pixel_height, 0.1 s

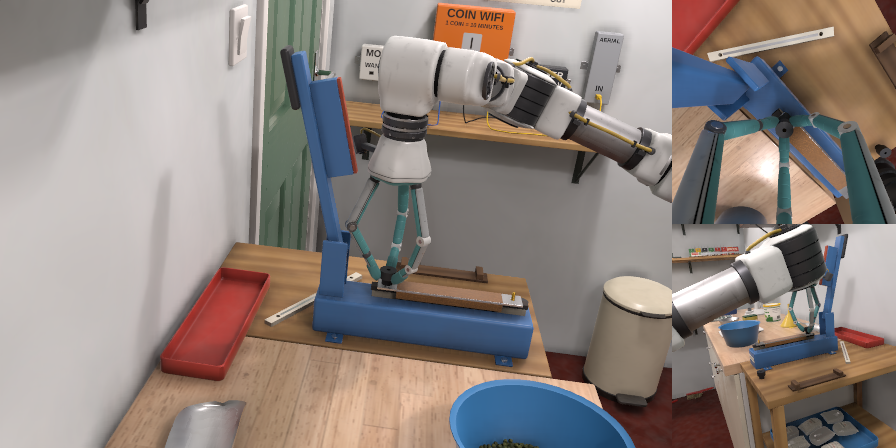R 110 451 911, 0 100 0, 98 0 19, 18, tips 0 -14 199, 13 7 199, -14 8 199. Camera 545, 3 39 92, 100 -8 0

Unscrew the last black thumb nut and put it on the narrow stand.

R387271093500493500485t500519493i478487491m522486490
